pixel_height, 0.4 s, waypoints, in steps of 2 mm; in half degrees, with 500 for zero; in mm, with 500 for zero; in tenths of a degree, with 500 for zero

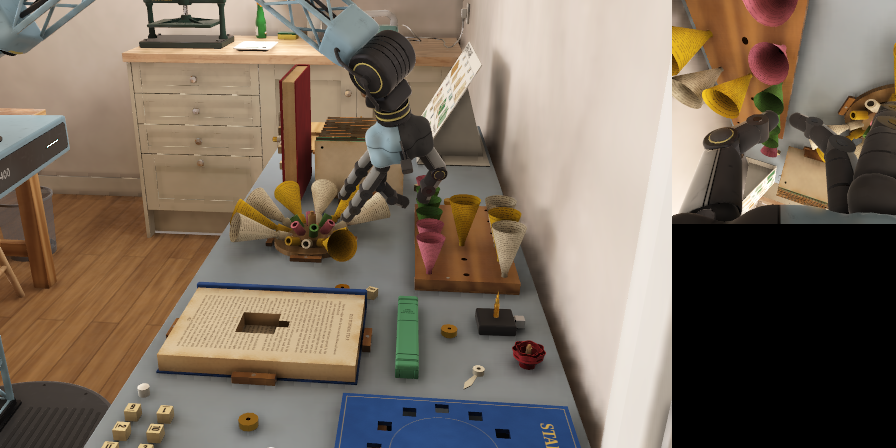R 138 438 1191, 24 92 32, -97 24 5, 14, tips 0 -20 176, 30 122 159, 0 17 178, -30 125 157. Base. Camera 1379, 0 38 92, 100 0 0

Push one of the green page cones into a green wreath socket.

R414196469503503500501t500499500i500503498m500501500 B500500500
